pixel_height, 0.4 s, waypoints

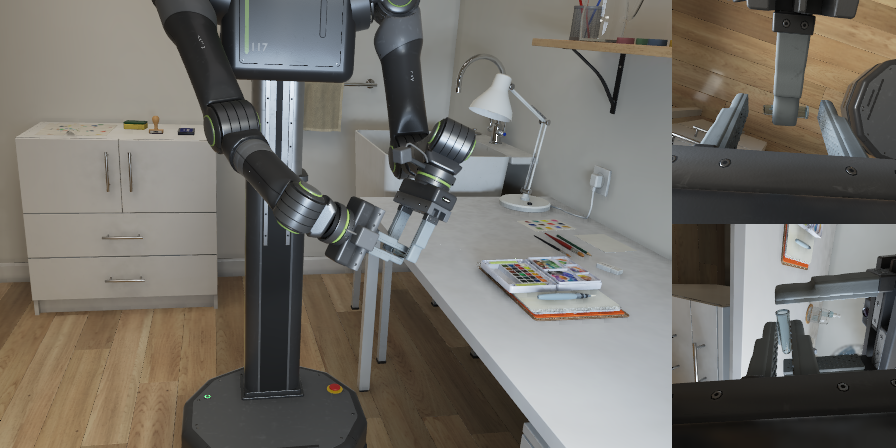R 126 374 1017, 82 46 35, 38 -89 27, 12. L 132 368 1020, -38 89 -27, -43 8 90, 64. Camera 562, 2 31 95, 100 -5 0

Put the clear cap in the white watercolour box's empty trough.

R397252187500500500488 L400248194500500500471
